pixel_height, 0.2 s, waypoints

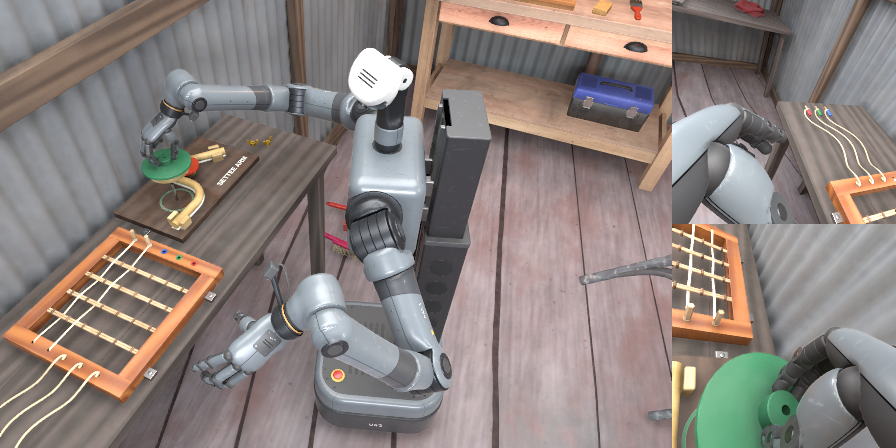R -488 900 1126, 2 100 0, -88 2 -48, 30, tips 16 23 123, 25 69 124, 6 70 124, -14 42 56. L -203 802 468, -66 63 41, 44 -13 89, 96, tips 17 13 122, 29 -106 123, 6 -107 125, -18 -107 121. Base. Camera 1077, 1 72 69, 100 -1 0

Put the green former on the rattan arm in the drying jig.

R163160171500500502486t502525493i499489497m500486494r500500500 L221342277500500500500 B500500500
